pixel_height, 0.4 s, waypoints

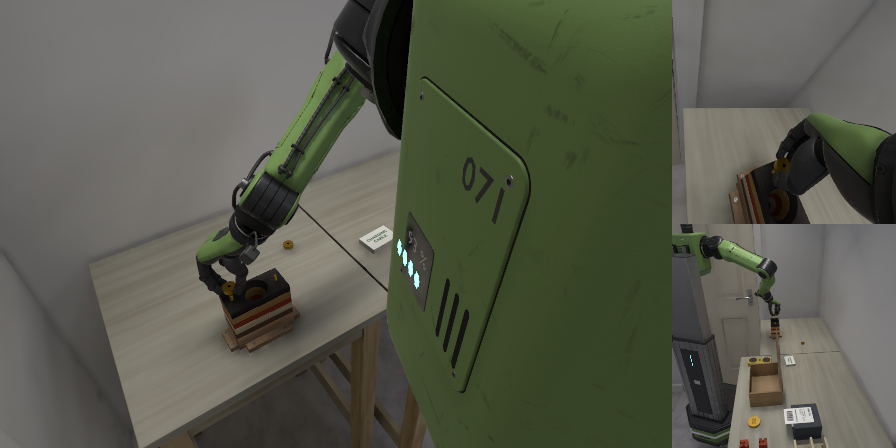R -200 540 505, 4 100 1, -96 3 27, 17, tips 15 32 124, 24 64 125, 6 65 125, -10 43 55. Base. Camera 686, -1 62 78, 100 2 0

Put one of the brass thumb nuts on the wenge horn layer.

R228287144500500500485t500516495i499496499m500489495r500500500 B500500500
